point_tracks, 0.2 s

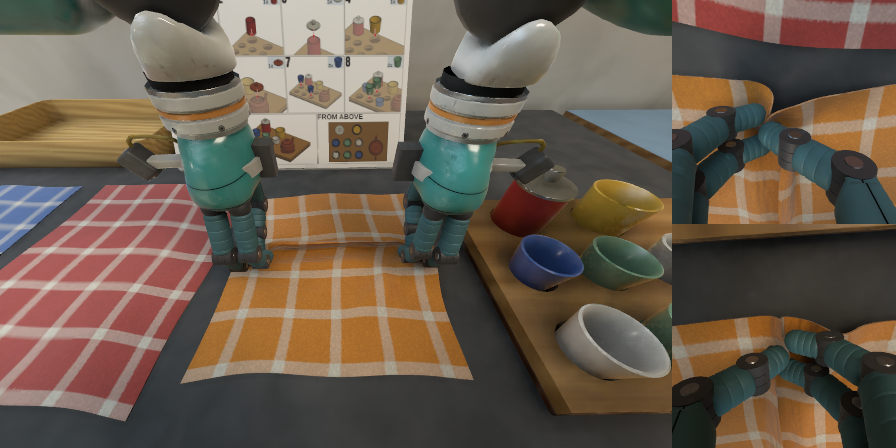R 96 28 279, -1 70 72, 1 72 -70, 0, tips 0 -5 142, 12 9 143, -12 3 146. L -95 24 278, 0 69 72, -1 -72 69, 0, tips 0 -8 141, 12 -20 145, -12 -16 145. Base. Head 0 46. Camera 1035, 0 -70 -72
0: (448.4, 158.0, 0.193)
1: (410.6, 239.2, 0.286)
2: (414.6, 251.9, 0.272)
3: (0.000, -0.005, 0.142)
4: (0.012, 0.009, 0.143)
5: (-0.012, 0.003, 0.146)
10: (223.3, 153.9, 0.192)
11: (260.0, 236.2, 0.285)
12: (256.3, 248.8, 0.271)
13: (0.000, -0.008, 0.141)
14: (0.012, -0.020, 0.145)
15: (-0.012, -0.016, 0.145)
base: (0.000, 0.000, 0.000)
head: (0.000, 0.798)

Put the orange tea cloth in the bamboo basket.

0: (448.6, 158.9, 0.194)
1: (411.2, 239.8, 0.286)
2: (415.2, 252.4, 0.272)
3: (0.000, 0.014, 0.130)
4: (0.012, 0.000, 0.139)
5: (-0.012, -0.019, 0.134)
10: (222.8, 155.3, 0.192)
11: (259.2, 237.3, 0.285)
12: (255.5, 250.0, 0.271)
13: (0.000, -0.024, 0.129)
14: (0.012, -0.004, 0.139)
15: (-0.012, 0.003, 0.137)
